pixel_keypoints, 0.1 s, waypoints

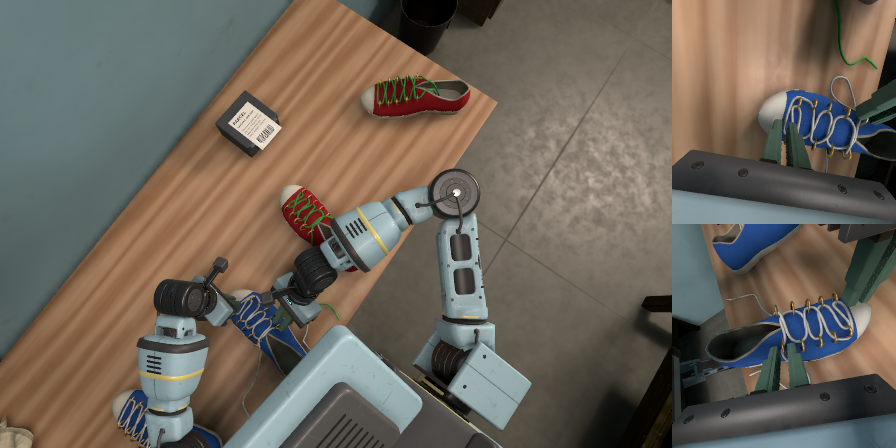R -127 227 1056, -41 65 64, -64 -71 31, 12. L -243 185 1077, 28 20 94, 70 62 -35, 8. Base. Camera 1175, 1 -19 -98

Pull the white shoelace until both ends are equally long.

R461605504446653506440643502 L363621504400625500391611503 B500500500
